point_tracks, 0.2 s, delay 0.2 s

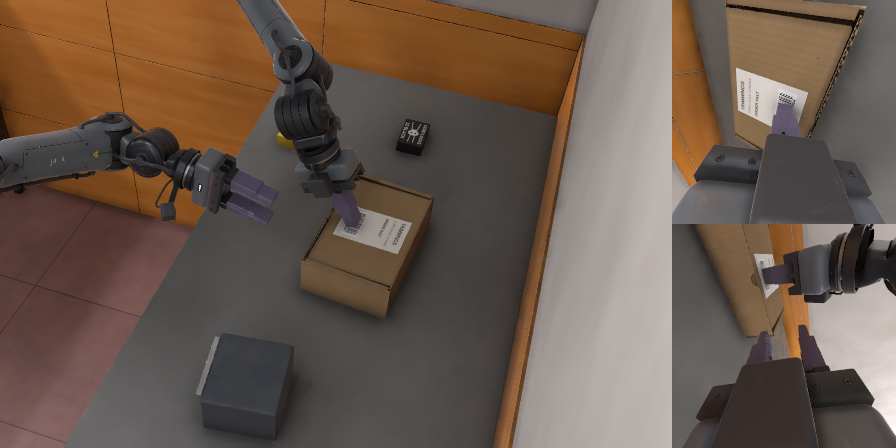R -113 -30 1351, 90 42 -8, 22 -62 -75, 40. L 26 -13 1395, 38 75 54, -85 4 53, 0. Camera 1092, 6 -68 -73
0: (199.6, 173.7, 1.361)
1: (262.5, 216.3, 1.374)
2: (268.3, 192.7, 1.328)
10: (322.9, 158.8, 1.330)
11: (345.6, 215.7, 1.400)
12: (355.8, 215.1, 1.390)

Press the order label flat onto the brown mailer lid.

0: (199.5, 173.8, 1.360)
1: (262.4, 216.4, 1.373)
2: (268.2, 192.8, 1.327)
10: (323.7, 142.6, 1.319)
11: (336.3, 201.3, 1.401)
12: (367.3, 199.4, 1.369)
